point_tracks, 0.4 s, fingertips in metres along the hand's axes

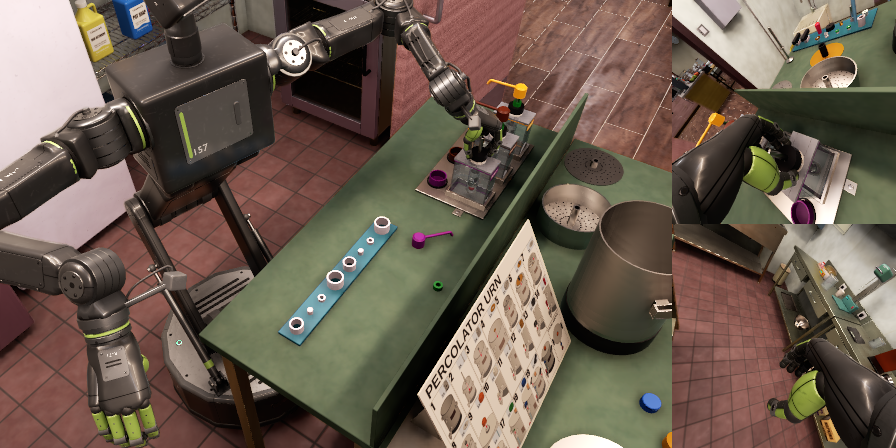R -274 272 848, 1 69 72, 30 69 -66, 50, tips 15 14 124, 21 79 125, 4 80 125, -12 80 122, -27 82 109. L 348 -175 1418, 1 68 73, -95 23 -19, 34, tips 15 -21 125, 24 -71 125, 6 -71 125, -10 -40 65, -21 -39 59. Base. Camera 1066, -1 -69 -73
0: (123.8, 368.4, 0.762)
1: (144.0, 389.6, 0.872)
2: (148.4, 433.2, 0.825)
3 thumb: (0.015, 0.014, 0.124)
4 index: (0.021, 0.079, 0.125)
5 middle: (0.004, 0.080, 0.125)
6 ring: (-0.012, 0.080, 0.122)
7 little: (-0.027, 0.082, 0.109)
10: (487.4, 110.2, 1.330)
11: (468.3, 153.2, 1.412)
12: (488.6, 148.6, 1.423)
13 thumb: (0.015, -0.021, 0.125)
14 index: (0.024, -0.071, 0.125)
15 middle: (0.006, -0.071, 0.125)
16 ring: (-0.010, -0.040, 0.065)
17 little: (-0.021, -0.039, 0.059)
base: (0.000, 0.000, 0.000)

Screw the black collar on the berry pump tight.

0: (123.8, 368.5, 0.762)
1: (144.0, 389.6, 0.872)
2: (148.4, 433.3, 0.825)
3 thumb: (0.015, 0.015, 0.124)
4 index: (0.021, 0.080, 0.125)
5 middle: (0.004, 0.079, 0.125)
6 ring: (-0.012, 0.081, 0.122)
10: (487.4, 110.8, 1.331)
11: (470.6, 151.1, 1.420)
12: (486.5, 152.2, 1.417)
13 thumb: (0.017, -0.050, 0.116)
14 index: (0.023, -0.056, 0.121)
15 middle: (0.006, -0.059, 0.121)
16 ring: (-0.010, -0.040, 0.061)
17 little: (-0.021, -0.040, 0.055)
